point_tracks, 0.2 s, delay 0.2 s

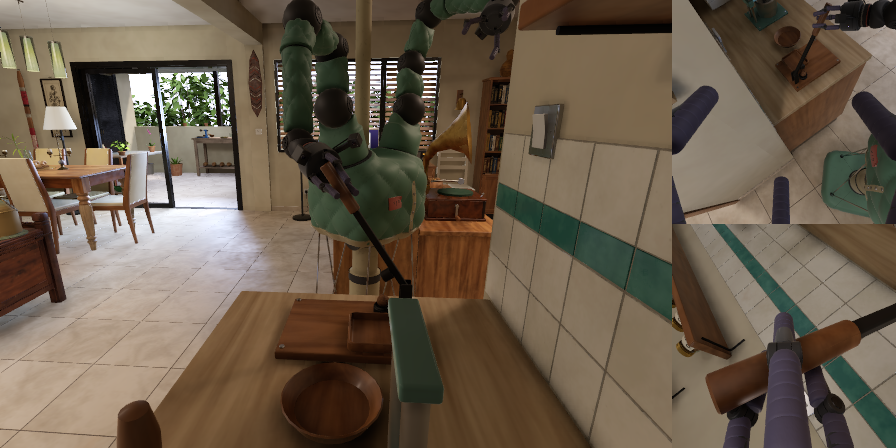R 17 -72 695, 44 50 -75, -7 85 52, 33. L 388 -483 932, -45 74 -50, -89 -35 29, 102. Camera 413, 0 -96 -28
0: (318.5, 162.6, 0.785)
1: (344.9, 173.1, 0.681)
2: (342.5, 198.0, 0.709)
10: (495.9, 15.0, 0.992)
11: (461.9, 31.5, 0.950)
12: (509.7, 40.7, 0.915)

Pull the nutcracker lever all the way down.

0: (297.7, 184.8, 0.806)
1: (310.8, 203.7, 0.700)
2: (317.4, 219.4, 0.726)
10: (495.9, 15.0, 0.992)
11: (461.8, 31.5, 0.950)
12: (509.8, 40.7, 0.914)
